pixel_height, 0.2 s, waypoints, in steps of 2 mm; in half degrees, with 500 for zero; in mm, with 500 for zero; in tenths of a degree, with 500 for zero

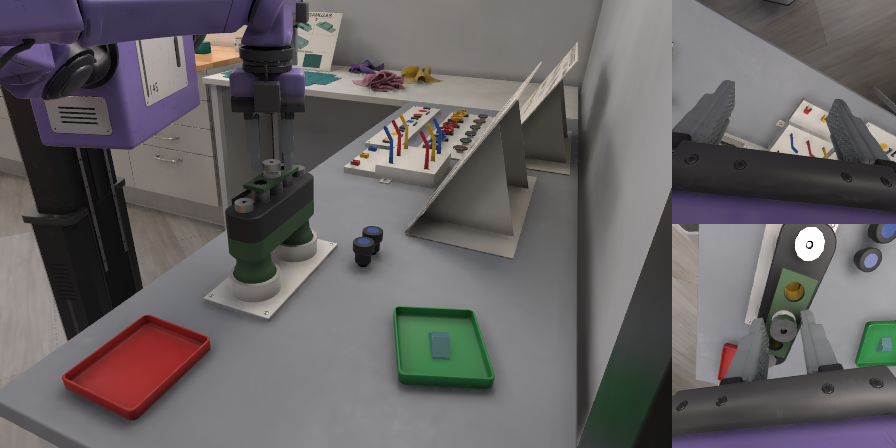R -87 230 644, 0 100 0, 100 0 8, 35. L -100 155 1023, 0 100 0, 10 0 99, 94. Base. Camera 1269, 1 46 89, 100 -2 0

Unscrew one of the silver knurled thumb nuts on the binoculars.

R270159519500500500486 L285062557 B500500500
